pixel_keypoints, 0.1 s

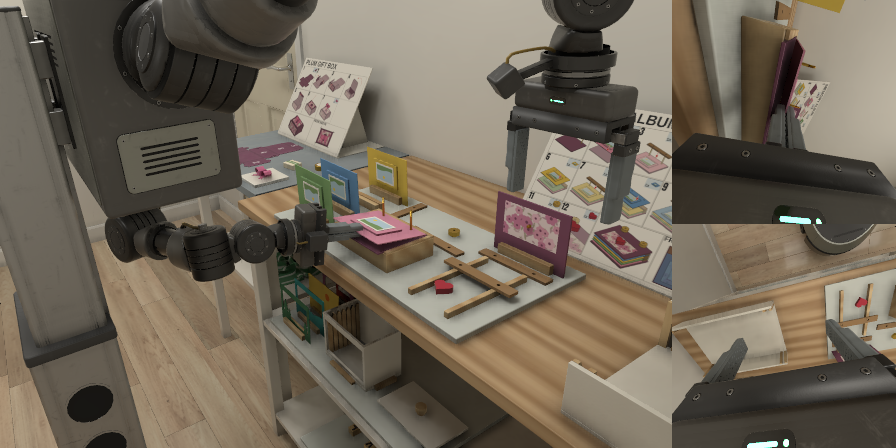R 248 -33 586, 5 91 41, -54 -32 78, 110. L 38 12 1037, 91 -9 40, 5 -94 -34, 1. Base. Camera 512, -5 -91 -41

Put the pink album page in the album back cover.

R735290500 L461517501519496499518518502 B500500500
